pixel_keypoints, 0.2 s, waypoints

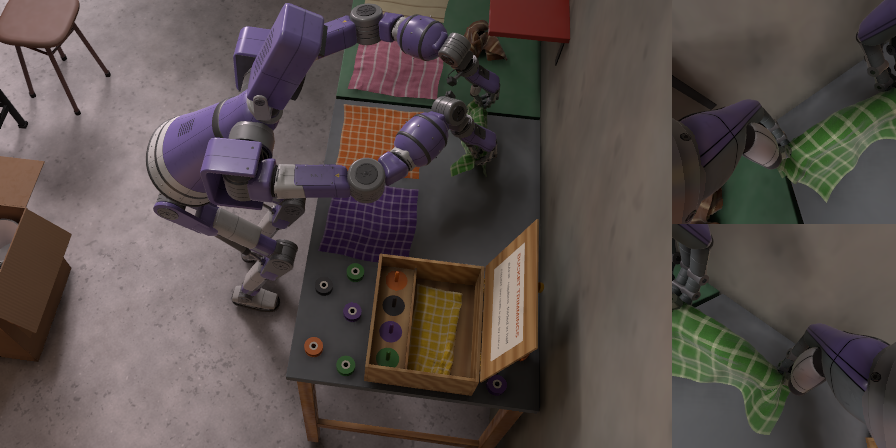R 400 -196 2051, 1 50 87, 99 12 -8, 0, tips 9 46 120, 22 48 125, 4 60 123, -12 48 121. L 425 -351 2127, 1 49 87, -99 -13 8, 0, tips 17 -47 121, 19 -58 125, 4 -54 124, -12 -51 121. Base. Camera 2583, -1 -49 -87

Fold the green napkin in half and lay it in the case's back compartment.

R647350492636389492643391492t509523488i496480489m500495498 L649274494639314494646315494t502477488i501520491m500506497r500500500
